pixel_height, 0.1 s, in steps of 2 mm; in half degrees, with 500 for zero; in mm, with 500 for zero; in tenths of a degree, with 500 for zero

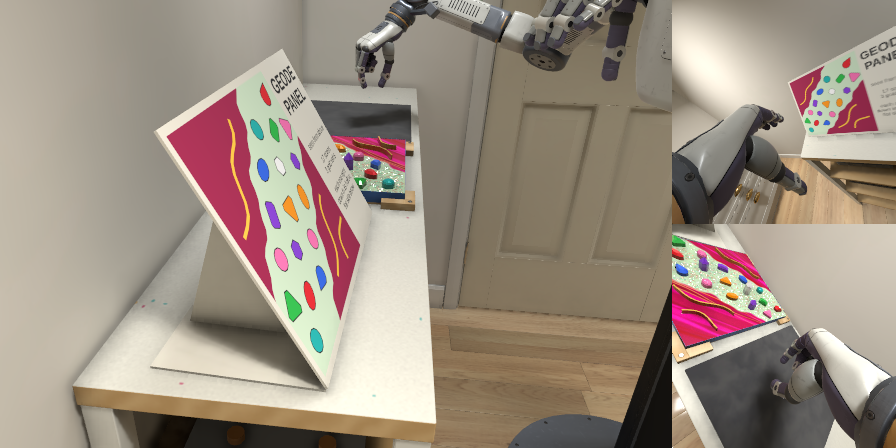R 93 287 1308, -3 100 -2, -92 -4 -39, 17, tips 15 24 124, 16 69 126, 6 44 74, -10 40 66, -21 39 59. L 250 95 585, -32 94 -13, 86 35 37, 96, tips 15 12 123, 21 -106 124, 4 -106 125, -13 -107 122, -28 -104 102. Base. Camera 1257, 1 45 89, 100 -2 0

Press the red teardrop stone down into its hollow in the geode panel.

done
